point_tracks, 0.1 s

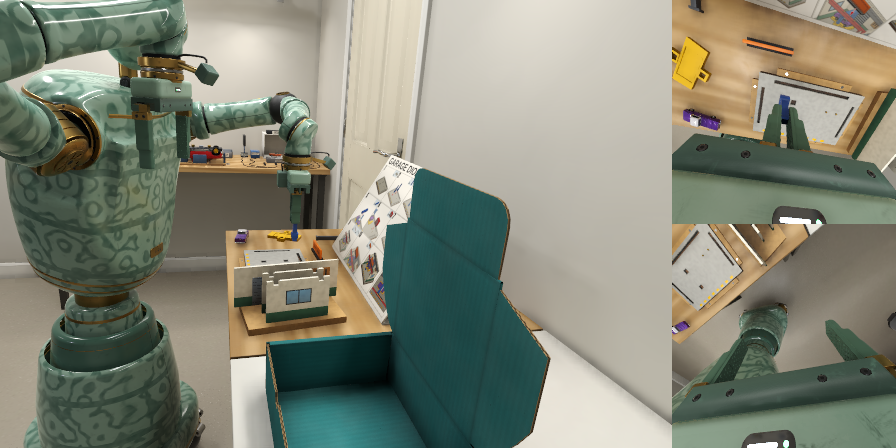R -282 -113 709, -7 95 29, -12 28 -95, 110. L -100 -16 1040, -7 95 29, 25 30 -92, 9. Base. Camera 410, 6 -96 -29
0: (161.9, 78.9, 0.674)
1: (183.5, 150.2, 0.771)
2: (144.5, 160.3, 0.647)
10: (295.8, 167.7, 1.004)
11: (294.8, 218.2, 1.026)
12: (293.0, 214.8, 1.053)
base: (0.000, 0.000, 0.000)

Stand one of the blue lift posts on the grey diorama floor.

0: (161.9, 78.6, 0.675)
1: (183.6, 149.9, 0.771)
2: (144.5, 160.0, 0.647)
10: (288.2, 173.7, 0.982)
11: (287.3, 225.1, 1.004)
12: (285.8, 221.8, 1.028)
